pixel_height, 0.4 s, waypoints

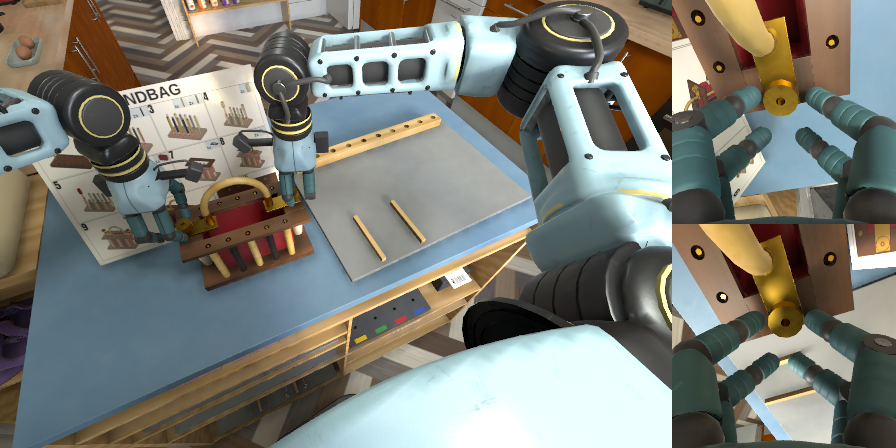R -65 409 374, -1 100 0, -8 0 100, 29, tips 18 -22 131, 19 23 131, -19 11 127, -19 -12 127. L -276 410 294, 0 100 0, 18 0 -98, 32, tips 18 24 131, 19 -25 131, -19 -18 130, -19 18 129. Base. Head -31 54. Camera 558, 0 81 59, 100 0 0

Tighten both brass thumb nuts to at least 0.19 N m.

R296184149500400500502t500499500i500500500m500511503r500489503 L175232149500385500498t500501500i500501500m500495502r500505501 B500500500
